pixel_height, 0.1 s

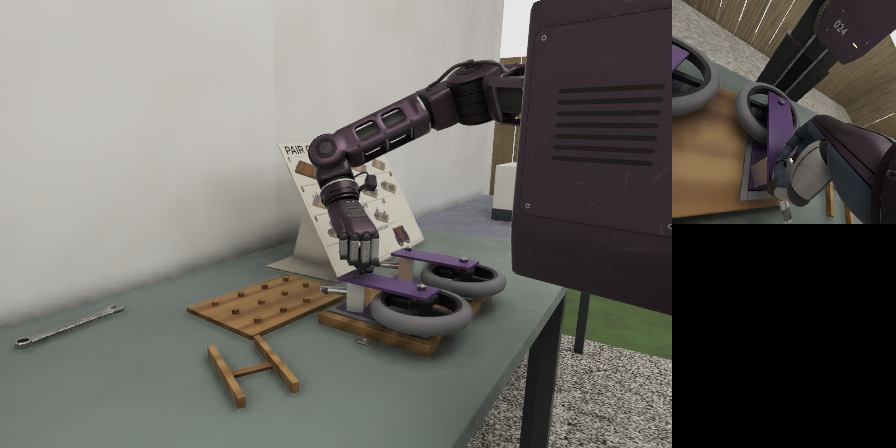R 43 229 710, 0 100 1, 42 0 -91, 5, tips 14 24 91, 15 47 93, 5 37 62, -8 33 56, -18 32 50. Base. Camera 307, 0 21 98, 100 -1 0

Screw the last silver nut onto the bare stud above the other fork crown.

R360272077500512501495t501506497i501496496m500500497r500500497l501501499 B500500500
